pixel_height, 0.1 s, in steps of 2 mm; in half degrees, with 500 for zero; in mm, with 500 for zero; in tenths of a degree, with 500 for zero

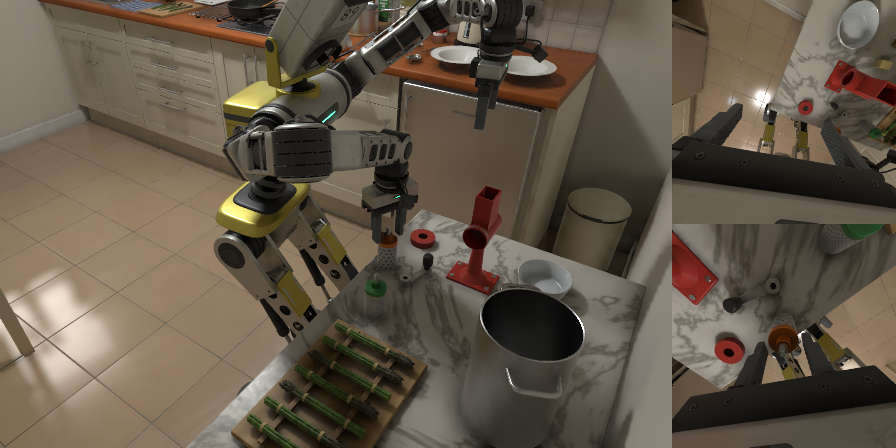R 105 645 868, 0 100 0, -87 0 -48, 48. L 321 435 1020, 0 100 0, -42 0 -91, 110. Base. Camera 1539, -1 58 81, 100 1 0

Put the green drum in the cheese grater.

R387232447 L485112552
